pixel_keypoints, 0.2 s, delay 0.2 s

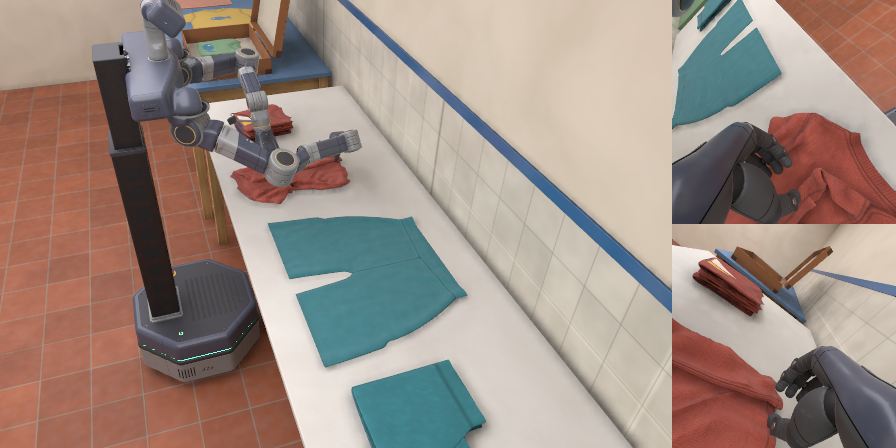R -5 -264 2202, -9 53 84, -20 -84 51, 27, tips 15 26 124, 21 67 125, 4 68 125, -13 69 122, -28 70 109. L -264 -209 2123, -9 65 76, -39 -72 57, 26, tips 15 -26 124, 21 -68 125, 4 -68 125, -13 -69 121, -27 -70 109. Base. Camera 1226, 1 -79 -62

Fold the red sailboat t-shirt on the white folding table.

R500363500499400501496389499t500501500i500500500m500500500r500500500l500499500 L424372517423409511427417513t500500500i500500500m500501500r500500500l500500500 B500500500
